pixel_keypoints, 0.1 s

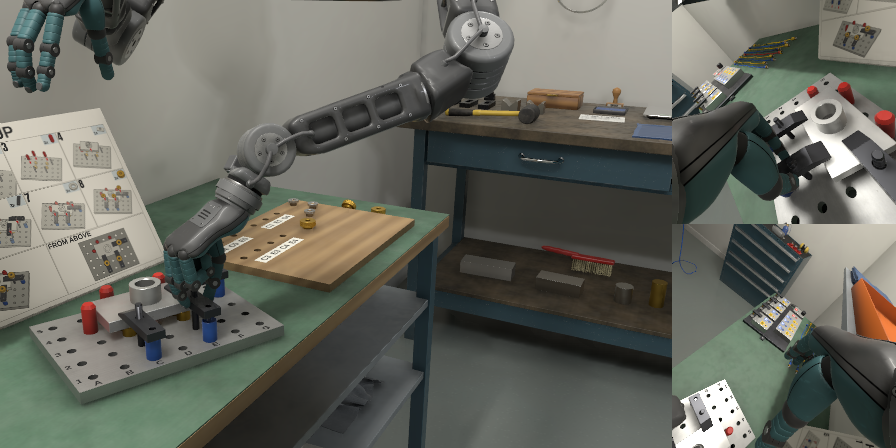R -318 -181 836, -1 95 32, -38 29 -88, 96, tips 15 -12 123, 21 106 124, 4 106 125, -13 107 122. L -193 99 941, -4 94 33, 78 -18 60, 11, tips 16 -27 124, 16 -60 126, 7 -45 62, -11 -43 56. Base. Camera 471, 1 -95 -32

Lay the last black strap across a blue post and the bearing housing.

R229131500 L356488502366609498353614505t503470489i506530485m500501501r500500500
